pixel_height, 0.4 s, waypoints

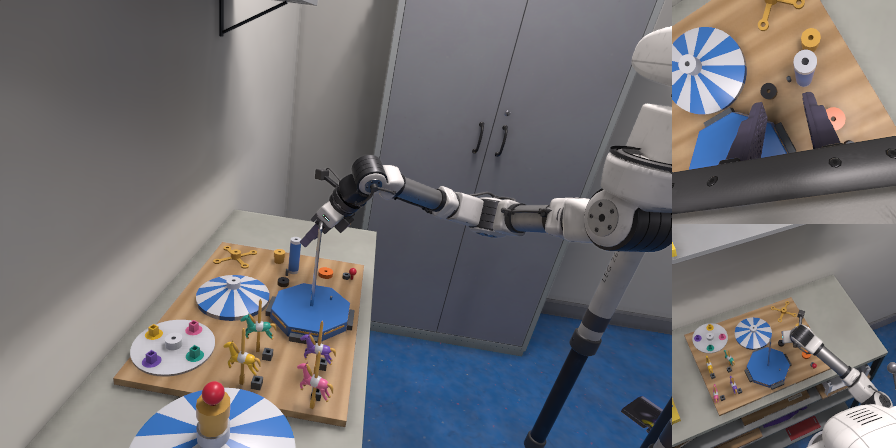R -6 461 901, -49 84 23, 42 -1 91, 38. Base. Camera 611, 5 42 91, 99 -12 0

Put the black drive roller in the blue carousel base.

R299241139502485506500 B500500500
